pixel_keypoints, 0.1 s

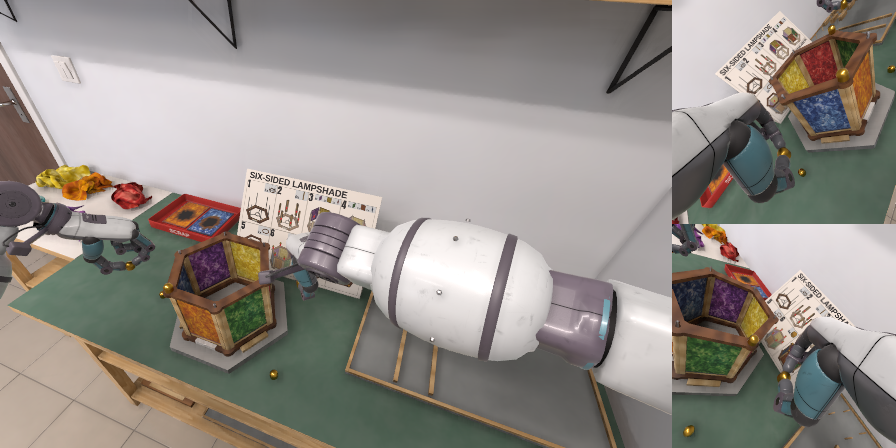R -72 127 663, -7 74 67, -28 -65 70, 3, tips 24 40 133, 27 73 135, 9 55 80. L -490 99 736, -1 76 65, -80 38 -46, 3, tips 24 -40 133, 27 -72 135, 9 -55 79. Base. Camera 723, 5 -79 -62

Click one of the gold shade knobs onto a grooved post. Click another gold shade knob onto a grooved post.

R454496534456561533454552525t502513494i502489494m500500500 L273481471294543476300539472t501487495i502513493m500501501 B500500500
